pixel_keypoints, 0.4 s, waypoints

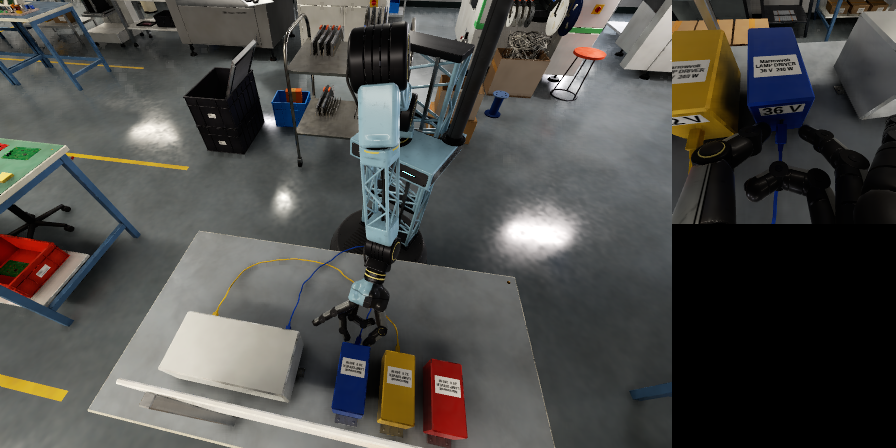R 64 332 820, -25 96 7, -94 -26 24, 37, tips 0 -30 177, 30 126 156, 0 30 178, -30 -25 119. Base. Camera 1712, -2 -63 -78

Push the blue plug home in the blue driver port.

R529605519533667518512658515t500497499i500500500m500500500r500500500 B500500500
